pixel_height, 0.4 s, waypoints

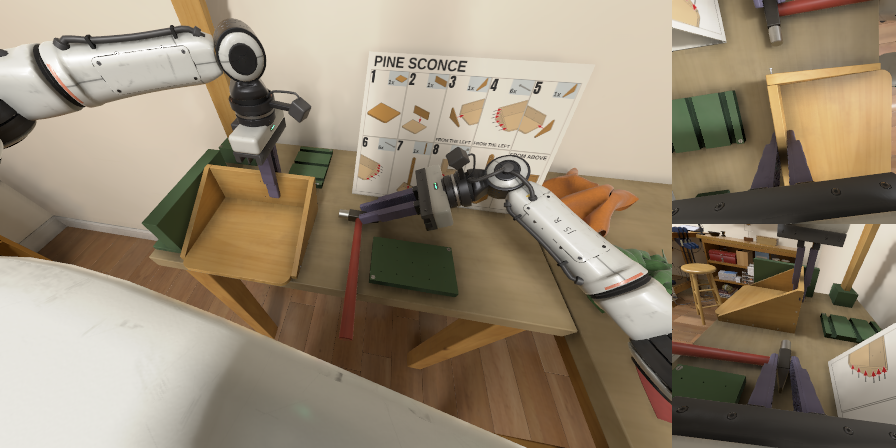R 68 386 333, -86 49 11, 13 0 99, 21. L -137 358 380, -2 100 0, -18 0 -98, 10. Base. Head 20 52. Camera 414, 0 79 62, 100 0 0

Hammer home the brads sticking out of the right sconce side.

R365213025500500499515 L275188056500501498490 B500500500 E499500
